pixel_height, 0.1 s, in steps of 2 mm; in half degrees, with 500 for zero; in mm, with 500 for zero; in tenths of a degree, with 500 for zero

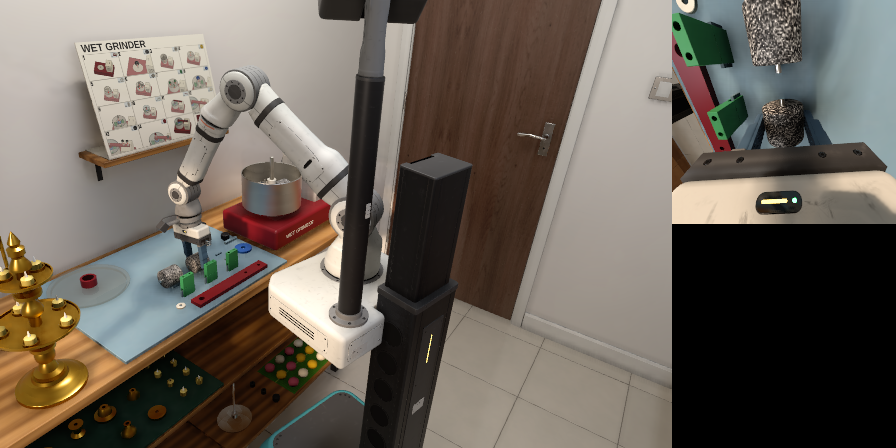R -369 791 1241, 11 99 -8, -81 13 57, 53. Base. Camera 1611, 3 46 89, 100 -6 0

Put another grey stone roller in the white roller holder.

R196256417500500500490 B500500500
